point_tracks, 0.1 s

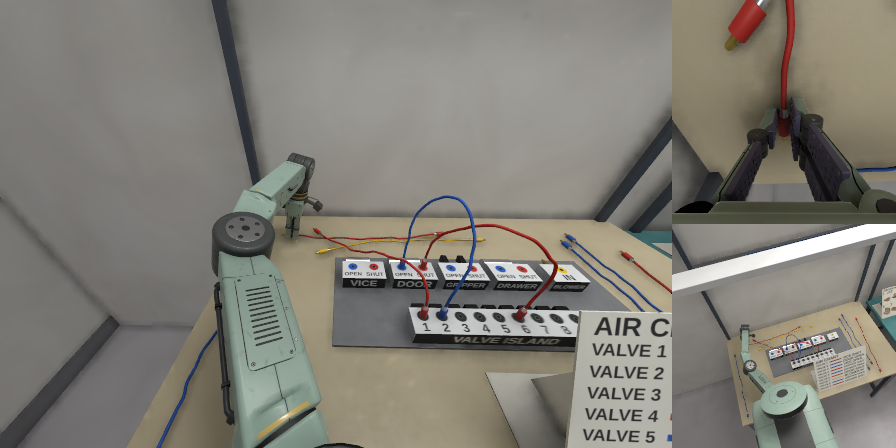R -152 28 823, -20 80 57, -7 57 -82, 14. Base. Camera 515, 0 -82 -57
0: (295.4, 202.1, 0.755)
1: (292.9, 228.1, 0.837)
2: (290.8, 233.8, 0.810)
base: (0.000, 0.000, 0.000)

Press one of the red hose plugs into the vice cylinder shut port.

0: (295.3, 202.0, 0.755)
1: (293.2, 227.2, 0.841)
2: (290.4, 234.6, 0.805)
